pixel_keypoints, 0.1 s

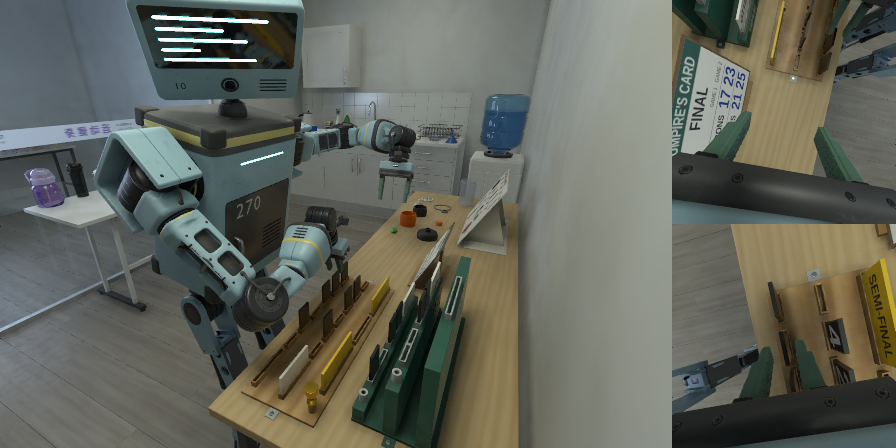R -3 137 1058, 18 73 66, 89 16 -42, 28. L 195 -91 1149, -15 99 7, -89 -17 42, 77. Base. Camera 632, -1 -92 -38

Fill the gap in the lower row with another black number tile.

R491533509491568508505573509 L561408500 B500500500
